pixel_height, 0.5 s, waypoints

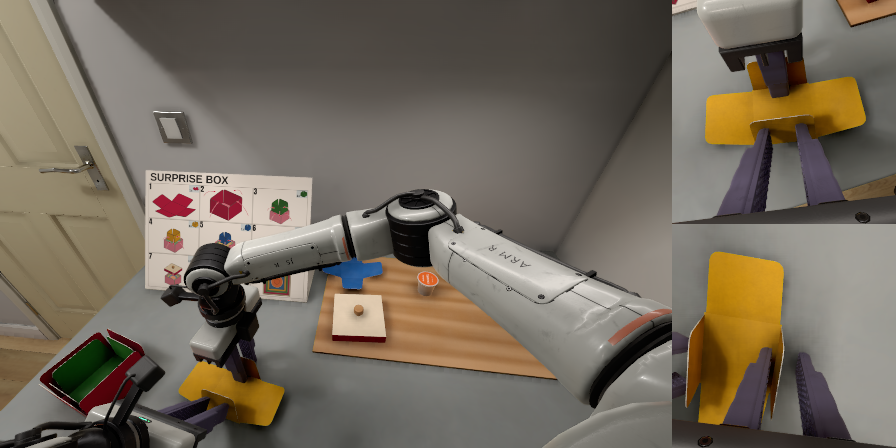R -179 538 296, 0 100 0, 27 0 96, 26. L -204 504 206, 16 81 56, 96 0 -27, 26. Base. Camera 550, 0 56 83, 100 0 0

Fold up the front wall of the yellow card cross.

R245367010500500500500 L226394019500500500500 B499500500
